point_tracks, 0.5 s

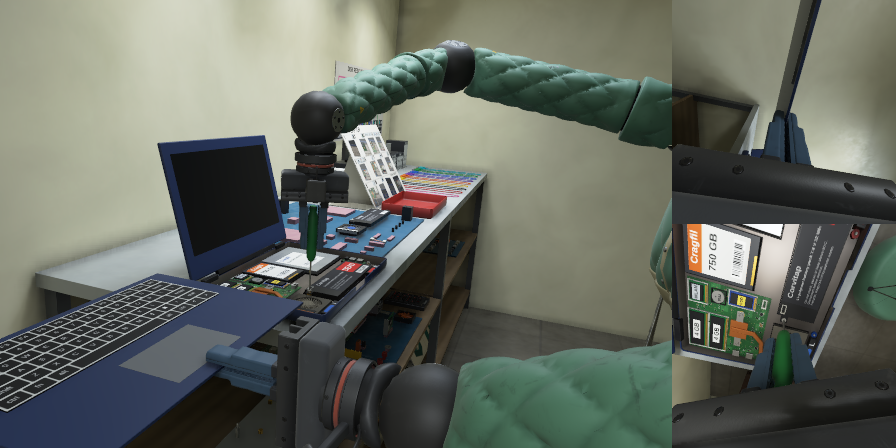R -42 30 878, -6 97 24, 99 3 12, 17. L -113 135 501, -93 -13 35, 5 -97 -23, 3. Base. Camera 343, 6 -97 -23
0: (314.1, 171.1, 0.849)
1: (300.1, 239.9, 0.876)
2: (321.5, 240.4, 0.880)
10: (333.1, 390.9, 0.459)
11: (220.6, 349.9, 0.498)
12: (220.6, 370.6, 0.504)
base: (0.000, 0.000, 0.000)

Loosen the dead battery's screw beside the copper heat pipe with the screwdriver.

0: (314.0, 172.6, 0.851)
1: (308.6, 242.9, 0.870)
2: (312.9, 240.2, 0.888)
10: (332.9, 391.1, 0.459)
11: (220.6, 350.1, 0.499)
12: (220.4, 368.5, 0.504)
